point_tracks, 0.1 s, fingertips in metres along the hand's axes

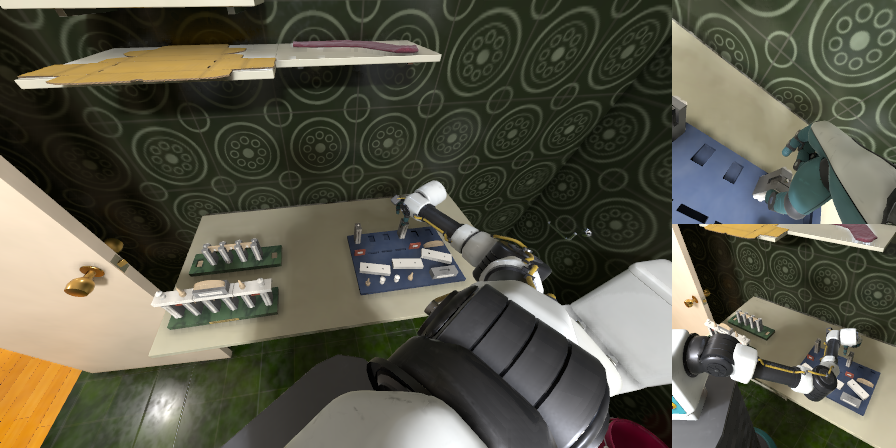R 261 -28 903, -1 69 72, -14 -71 69, 32, tips 15 14 124, 15 79 125, 6 43 74, -10 41 66, -22 39 59. Base. Head -38 46. Camera 764, 0 -69 -72
0: (406.9, 192.5, 0.817)
1: (402.0, 220.6, 0.885)
2: (397.7, 211.6, 0.921)
3 thumb: (0.015, 0.014, 0.124)
4 index: (0.015, 0.079, 0.125)
5 middle: (0.006, 0.043, 0.074)
6 ring: (-0.010, 0.041, 0.066)
7 little: (-0.022, 0.039, 0.059)
base: (0.000, 0.000, 0.000)
head: (-0.664, 0.800)

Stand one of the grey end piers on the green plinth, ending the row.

0: (411.3, 195.2, 0.831)
1: (406.4, 222.7, 0.900)
2: (401.9, 213.8, 0.935)
5 middle: (0.006, 0.044, 0.074)
6 ring: (-0.010, 0.040, 0.065)
7 little: (-0.021, 0.039, 0.059)
